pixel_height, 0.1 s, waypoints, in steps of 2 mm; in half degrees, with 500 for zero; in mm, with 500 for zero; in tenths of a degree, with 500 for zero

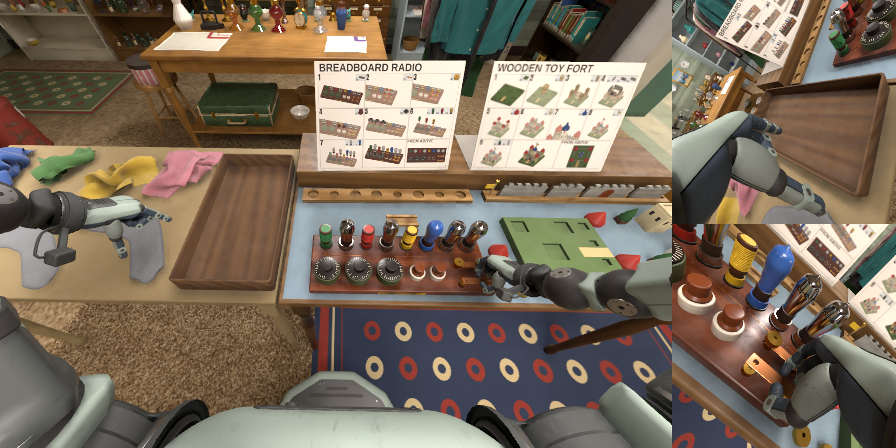R 355 585 261, -19 98 -3, 1 4 100, 6, tips 14 25 91, 15 49 92, 5 38 54, -8 36 48. L -374 422 283, 0 100 0, -52 0 -86, 61, tips 12 11 103, 13 -89 104, 5 -36 62, -9 -34 55. Base. Camera 1397, 0 80 59, 100 -1 0

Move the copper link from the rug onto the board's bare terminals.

R477280404501497503494t500504498i501496498m500500500r500500500 L146234487500501500501t500500500i500499500m500500500r500500500 B501500500
